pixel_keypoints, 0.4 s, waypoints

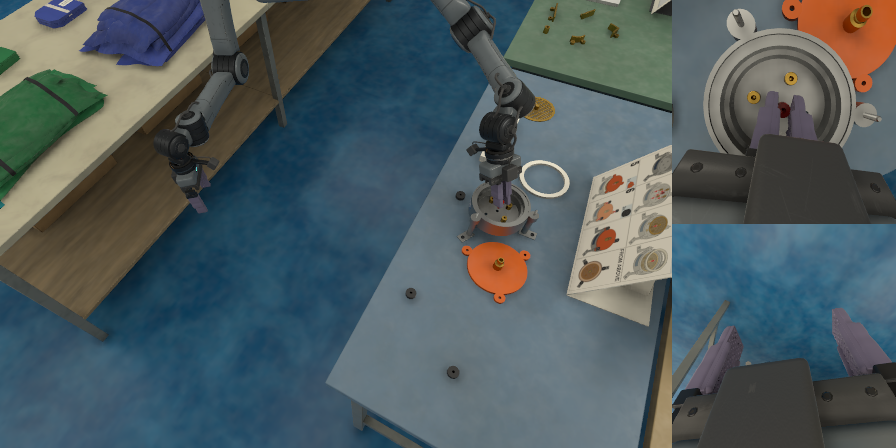R -402 -85 1283, 16 60 78, -10 -78 62, 94. L 446 -63 1140, 24 83 51, -90 38 -20, 13. Base. Camera 1041, -5 -54 -84

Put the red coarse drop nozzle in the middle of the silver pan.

R350415501 L660409511659470511666466509 B500500500
